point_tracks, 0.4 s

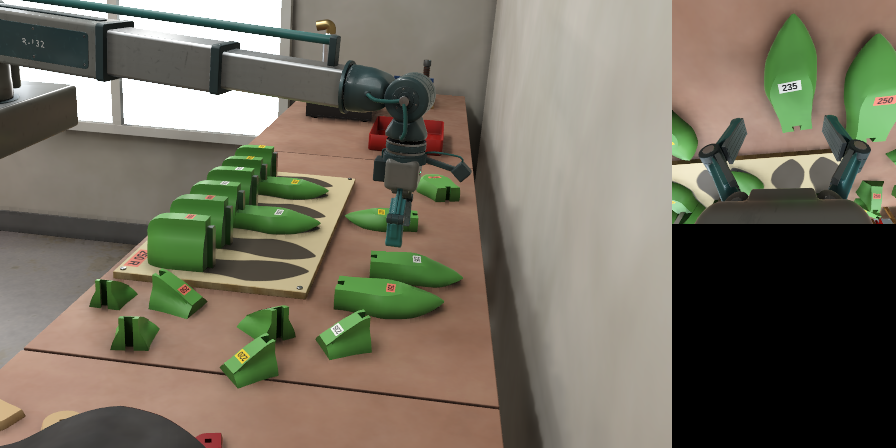R 102 18 1244, -6 94 34, -21 32 -92, 93. Camera 493, 5 -94 -33
0: (403.4, 163.2, 1.204)
1: (401.5, 222.8, 1.296)
2: (392.1, 245.5, 1.192)

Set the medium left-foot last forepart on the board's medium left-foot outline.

0: (418.8, 179.1, 1.195)
1: (416.7, 238.1, 1.287)
2: (406.7, 262.1, 1.183)
